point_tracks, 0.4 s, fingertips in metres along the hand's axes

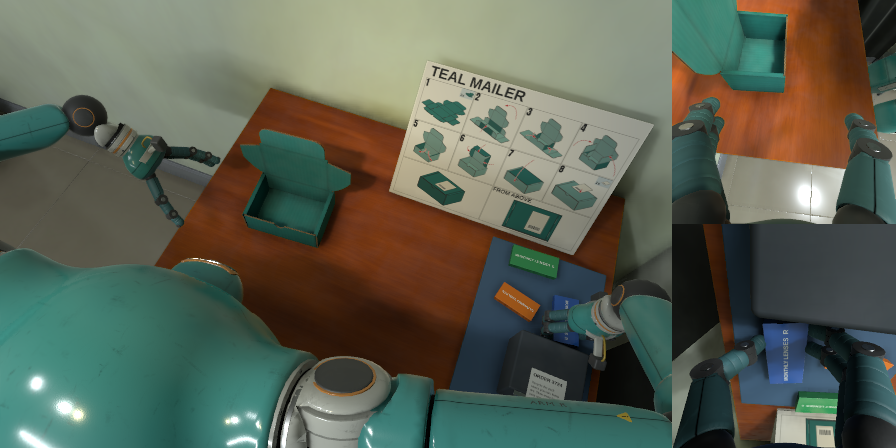R 449 209 864, 3 40 92, -98 -18 11, 43, tips 0 -28 145, 12 33 146, -12 31 146. L -290 -72 921, 68 52 51, -31 84 -44, 126, tips 0 78 144, 12 -77 145, -12 -76 145. Base. Camera 1644, -1 -46 -89
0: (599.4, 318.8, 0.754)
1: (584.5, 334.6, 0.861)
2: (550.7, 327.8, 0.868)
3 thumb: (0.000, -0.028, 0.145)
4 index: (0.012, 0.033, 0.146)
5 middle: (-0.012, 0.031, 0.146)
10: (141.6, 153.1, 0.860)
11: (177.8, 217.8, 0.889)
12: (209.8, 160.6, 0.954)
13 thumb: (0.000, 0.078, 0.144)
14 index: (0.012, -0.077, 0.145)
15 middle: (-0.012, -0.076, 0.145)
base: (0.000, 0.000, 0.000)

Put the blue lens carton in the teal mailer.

0: (616.9, 309.0, 0.705)
1: (594.7, 326.2, 0.812)
2: (567.1, 320.7, 0.817)
3 thumb: (0.000, -0.021, 0.143)
4 index: (0.012, 0.030, 0.146)
5 middle: (-0.012, 0.021, 0.144)
10: (141.8, 153.2, 0.860)
11: (177.9, 217.9, 0.889)
12: (209.9, 160.7, 0.954)
14 index: (0.012, -0.078, 0.145)
15 middle: (-0.012, -0.077, 0.145)
